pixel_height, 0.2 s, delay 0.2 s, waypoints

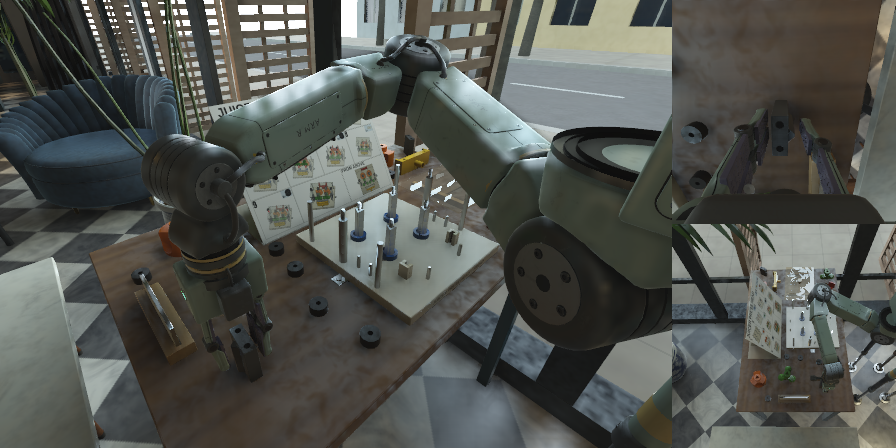R -132 372 279, 0 100 0, -80 0 -60, 40. Base. Camera 422, -1 54 84, 100 1 0

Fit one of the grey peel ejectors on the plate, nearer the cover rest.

R241349041500501501500 B499500500
